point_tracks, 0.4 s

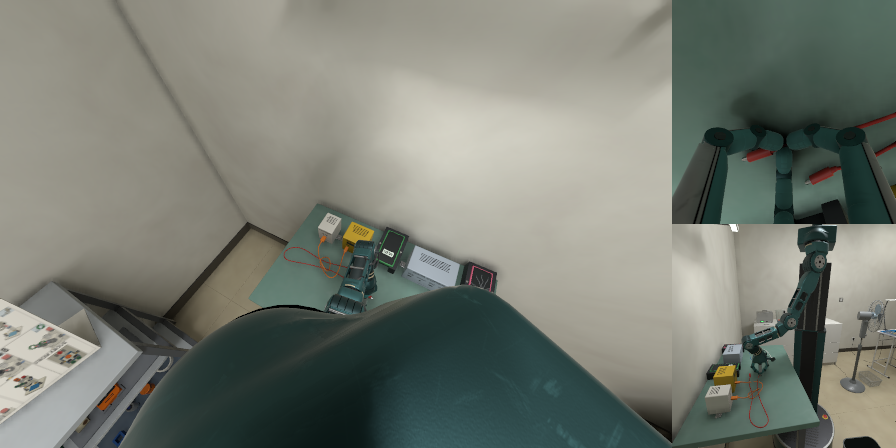R 101 272 894, 0 54 84, -5 -84 54, 6, tips 0 -10 136, 11 6 136, -10 6 136. Base. Head -38 57. Camera 896, 0 -54 -84
0: (363.4, 281.3, 0.794)
1: (360.7, 294.5, 0.887)
2: (360.0, 287.8, 0.902)
3: (0.000, -0.010, 0.136)
4: (0.011, 0.006, 0.136)
5: (-0.010, 0.006, 0.136)
base: (0.000, 0.000, 0.000)
head: (-0.662, 0.995)

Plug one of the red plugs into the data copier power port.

0: (364.0, 282.1, 0.795)
1: (361.1, 294.4, 0.890)
2: (360.5, 289.4, 0.901)
3: (0.000, -0.007, 0.135)
4: (0.008, 0.004, 0.134)
5: (-0.006, 0.004, 0.134)
